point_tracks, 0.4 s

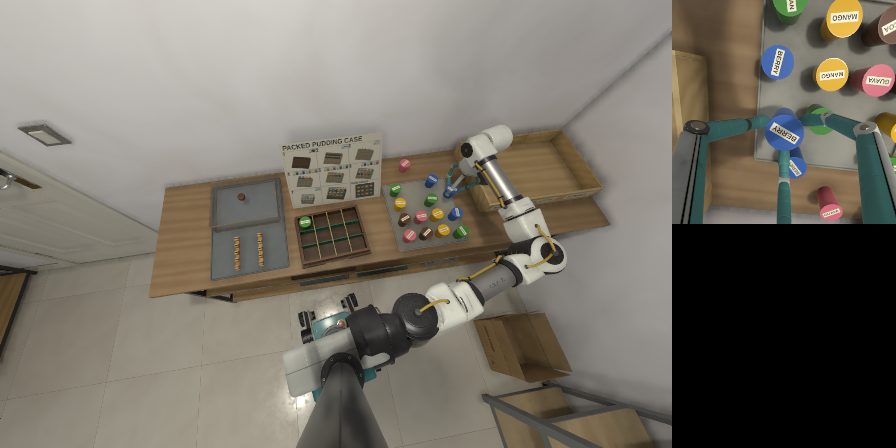R 500 -150 999, 1 39 92, -97 -22 11, 43, tips 0 -28 198, 24 15 199, -25 14 199. Base. Camera 980, -1 -39 -92
0: (465.2, 171.6, 0.888)
1: (458.8, 189.7, 0.995)
2: (443.7, 186.6, 1.002)
3: (0.000, -0.028, 0.198)
4: (0.024, 0.015, 0.199)
5: (-0.025, 0.014, 0.199)
base: (0.000, 0.000, 0.000)

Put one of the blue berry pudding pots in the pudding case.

0: (463.5, 170.7, 0.881)
1: (455.4, 188.7, 0.988)
2: (443.7, 186.4, 0.993)
3: (0.000, -0.019, 0.197)
4: (0.014, 0.008, 0.196)
5: (-0.014, 0.008, 0.196)
